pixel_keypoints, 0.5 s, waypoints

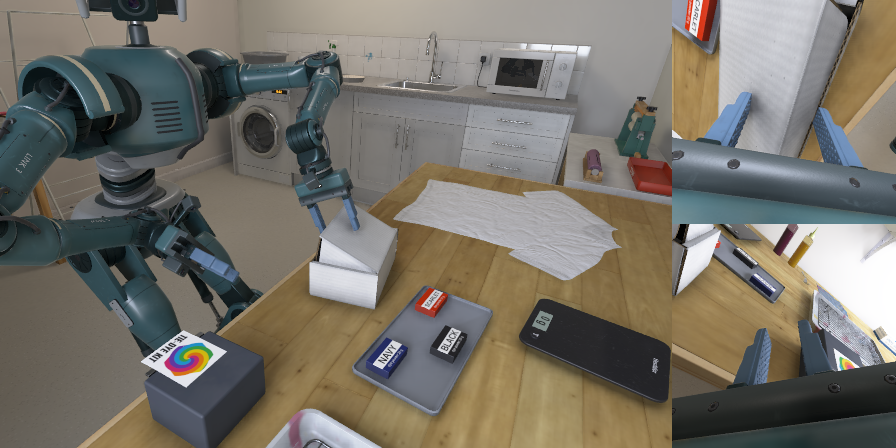R -195 85 719, 87 37 -32, -15 -40 -90, 30. L 7 8 878, 35 89 28, -88 21 42, 67. Base. Camera 506, 3 -90 -44

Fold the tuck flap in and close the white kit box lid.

R300558440354608420344582430 L496430489477505502517512512 B500500500
